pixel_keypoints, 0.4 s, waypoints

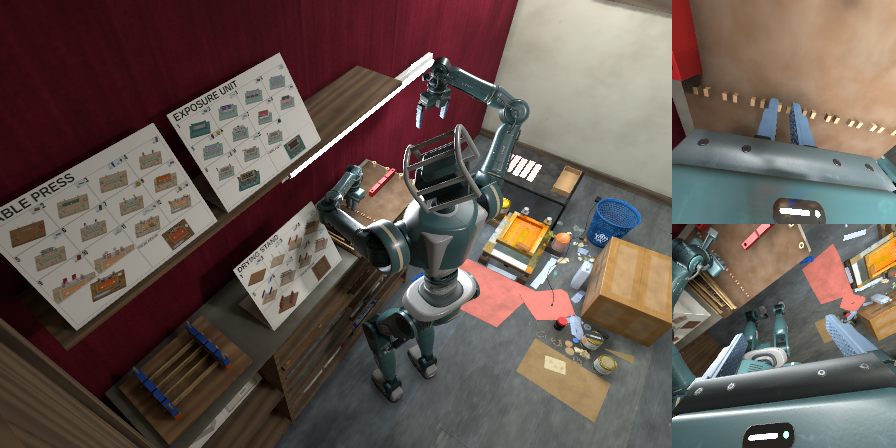R 366 -403 1616, 1 67 74, 84 -40 35, 110. L 70 -80 1970, -3 69 73, 80 45 -40, 18. Base. Camera 1430, -1 -67 -74

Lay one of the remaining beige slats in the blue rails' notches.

R598301500 L519445500519474502516472499
